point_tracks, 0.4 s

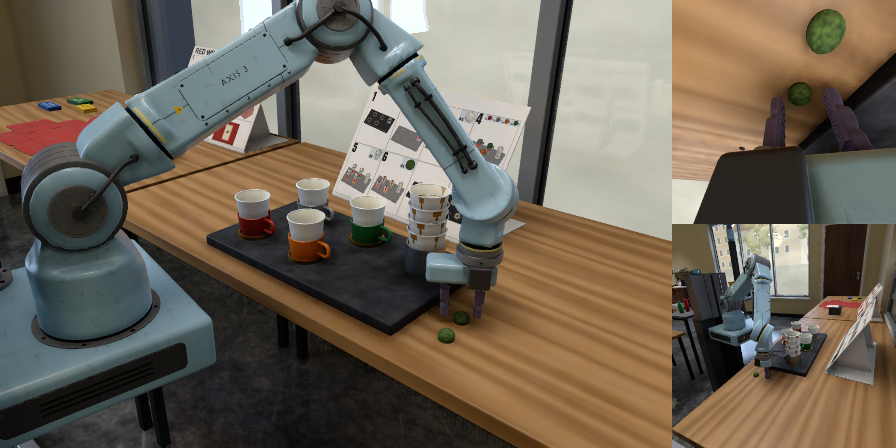R 217 134 920, 1 91 41, -99 -6 15, 39. Base. Camera 505, -1 -91 -41
0: (479.8, 239.6, 0.871)
1: (492.0, 309.6, 0.916)
2: (453.4, 306.6, 0.924)
base: (0.000, 0.000, 0.000)

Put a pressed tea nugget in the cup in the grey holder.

0: (477.1, 244.1, 0.875)
1: (483.2, 313.1, 0.921)
2: (457.1, 311.0, 0.927)
